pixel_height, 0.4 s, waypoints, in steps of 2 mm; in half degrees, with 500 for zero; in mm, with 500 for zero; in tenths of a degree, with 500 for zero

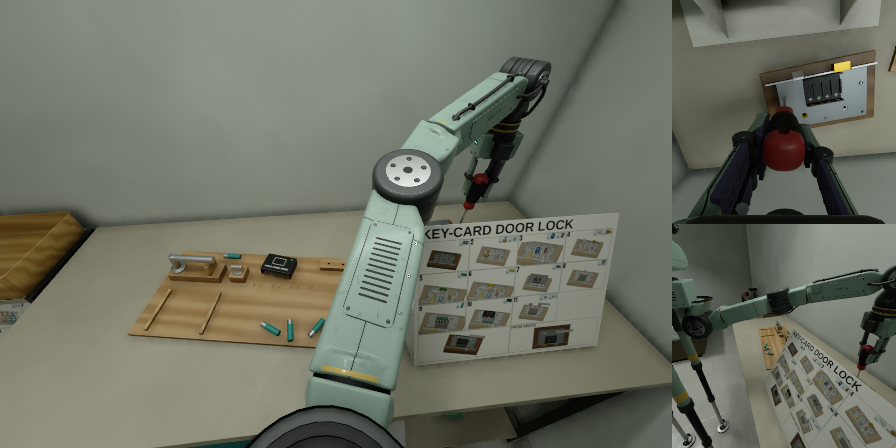R 353 370 557, 0 100 1, -100 0 1, 30. Base. Camera 1354, 0 66 75, 100 0 0

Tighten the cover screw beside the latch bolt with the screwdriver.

R474186492500500500491 B500500500
